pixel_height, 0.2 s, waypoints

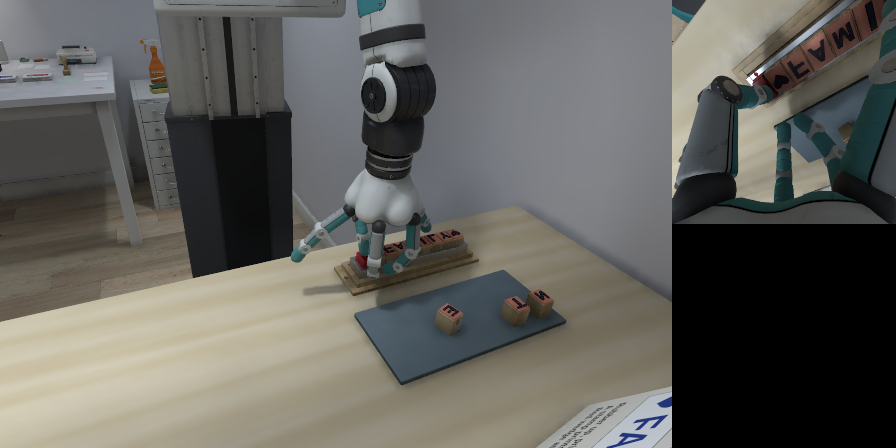R 74 383 523, -1 100 2, 42 2 -91, 33, tips 0 -33 146, 111 -36 130, 12 16 146, -12 16 147, -111 -36 130. Camera 441, 2 52 85, 100 -4 0

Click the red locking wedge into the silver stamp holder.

R373253065498500499499t500501500i500500500m500500500r500500500l500500500
